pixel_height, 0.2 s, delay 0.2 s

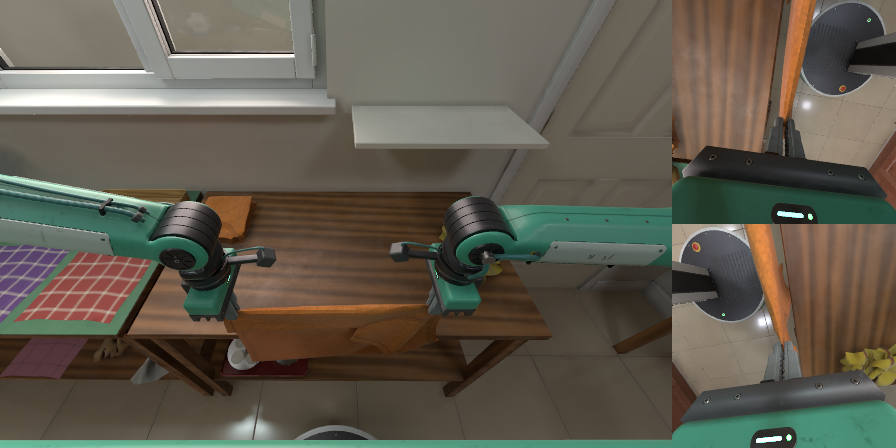R 187 463 241, 0 100 0, 0 0 100, 3. L -197 467 233, 0 100 -1, 0 -1 -100, 4. Base. Head 0 45. Camera 680, 0 71 71, 100 0 0

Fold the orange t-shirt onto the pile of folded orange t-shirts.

R427301191500500500497 L237305187500500500502 B500500500
